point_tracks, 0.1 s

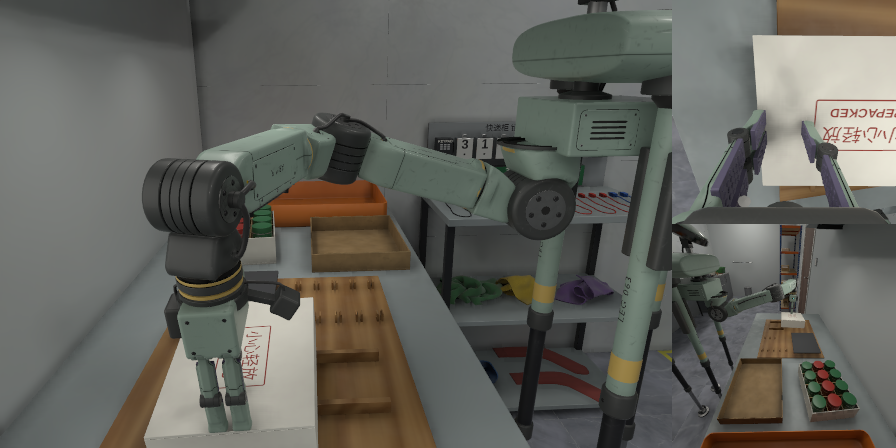R -117 196 541, 4 90 44, -5 -44 90, 40. Base. Camera 440, -1 -95 -30
0: (215.5, 309.9, 0.489)
1: (227.3, 418.6, 0.514)
2: (234.9, 377.7, 0.569)
base: (0.000, 0.000, 0.000)

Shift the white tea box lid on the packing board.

0: (211.3, 297.7, 0.507)
1: (225.5, 408.6, 0.521)
2: (233.7, 372.9, 0.577)
